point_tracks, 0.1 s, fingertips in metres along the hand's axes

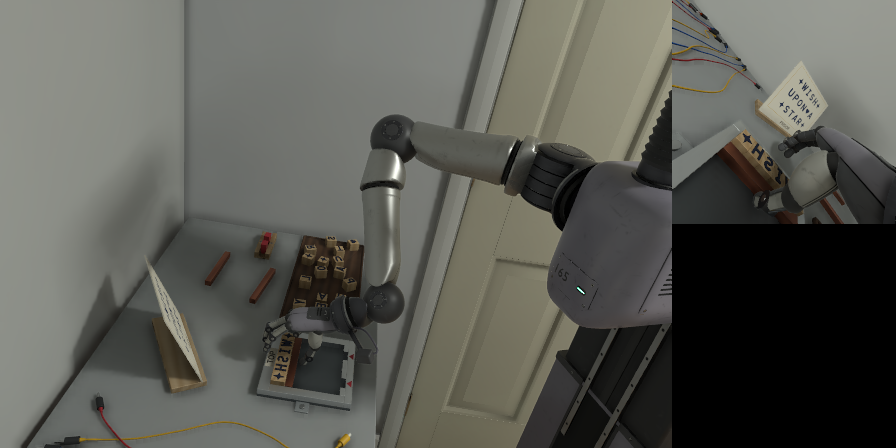R -88 228 942, -46 76 46, -88 -44 -16, 57, tips 13 4 105, 20 74 106, 6 74 106, -8 34 55. Base. Camera 1495, 14 -87 -48
0: (315.6, 304.7, 0.887)
1: (304.7, 360.0, 0.948)
2: (265.9, 342.4, 0.936)
3 thumb: (0.013, 0.004, 0.105)
4 index: (0.020, 0.074, 0.106)
5 middle: (0.006, 0.074, 0.106)
6 ring: (-0.008, 0.034, 0.055)
base: (0.000, 0.000, 0.000)

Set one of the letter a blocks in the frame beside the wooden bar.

0: (316.1, 300.2, 0.883)
1: (305.1, 356.0, 0.943)
2: (266.2, 338.3, 0.931)
3 thumb: (0.013, 0.005, 0.105)
